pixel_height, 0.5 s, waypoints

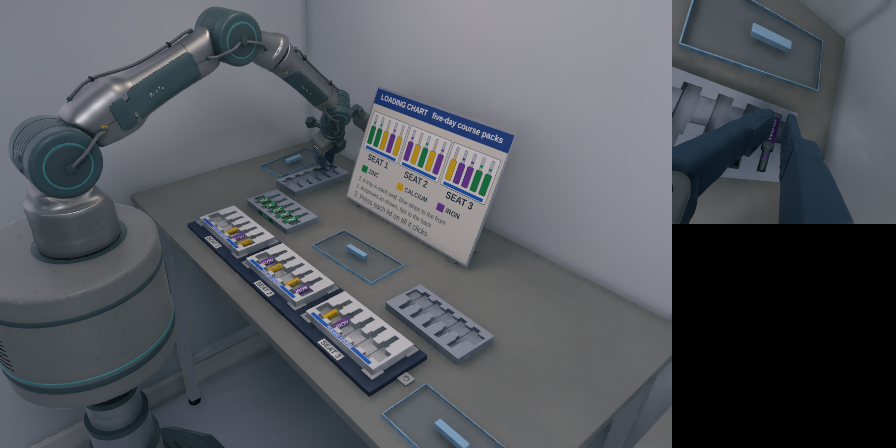R -29 672 1488, -11 82 56, 75 -30 59, 13. Base. Camera 718, 0 52 86, 100 1 0

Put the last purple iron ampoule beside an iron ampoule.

R327163029500501500500 B500500500
